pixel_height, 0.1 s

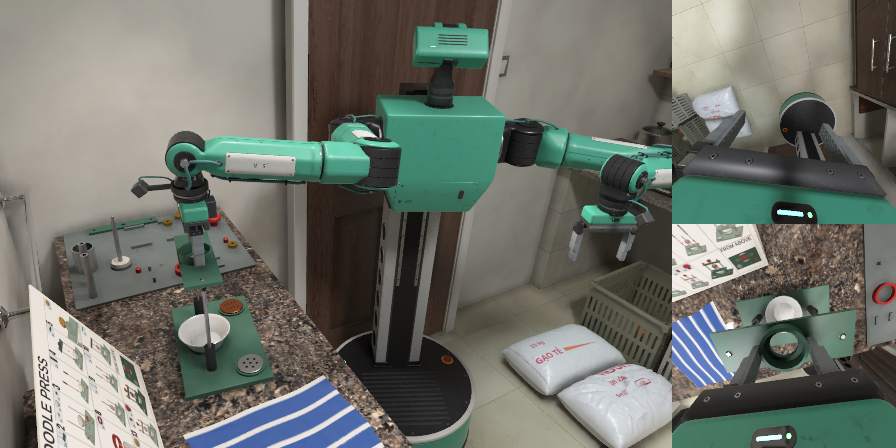R -265 558 901, 0 100 0, -36 0 93, 67. L 641 626 1045, 0 100 0, -100 0 -7, 110. Base. Camera 814, 2 47 88, 100 -3 0

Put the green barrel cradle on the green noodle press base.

R196258236500500500490 L596254188500500500500 B500500500
